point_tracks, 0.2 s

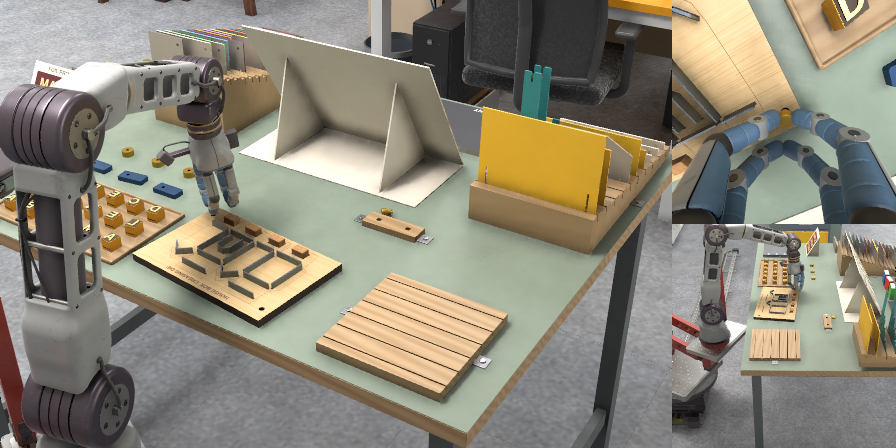R -209 -41 1745, 10 79 60, -41 -52 75, 9, tips 18 -10 146, 18 15 146, -18 4 146, -18 -7 146. Base. Camera 1758, -3 -85 -53
0: (207.6, 144.5, 1.673)
1: (222.2, 204.3, 1.734)
2: (217.0, 196.2, 1.756)
3: (0.018, -0.010, 0.146)
4: (0.018, 0.015, 0.146)
5: (-0.018, 0.004, 0.146)
6: (-0.018, -0.007, 0.146)
base: (0.000, 0.000, 0.000)

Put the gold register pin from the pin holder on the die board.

0: (208.1, 147.1, 1.676)
1: (221.8, 205.3, 1.741)
2: (218.3, 199.8, 1.756)
3: (0.018, -0.001, 0.142)
4: (0.018, 0.001, 0.141)
5: (-0.018, -0.011, 0.138)
6: (-0.018, 0.007, 0.139)
